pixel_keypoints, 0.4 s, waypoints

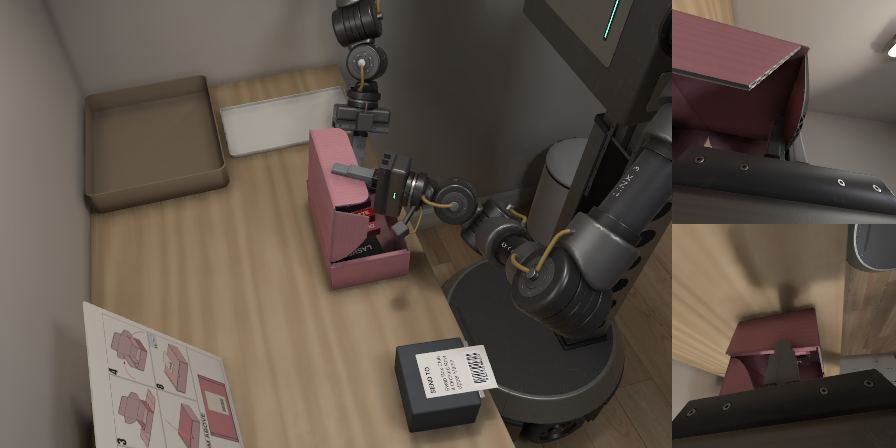R 42 -124 1277, -10 95 30, 98 4 19, 0. L 5 -91 1074, -96 -25 16, 5 -67 -74, 2. Camera 1770, -3 -65 -76

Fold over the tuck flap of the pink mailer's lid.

R525325502515411503524412503 L561469528502421508500431503
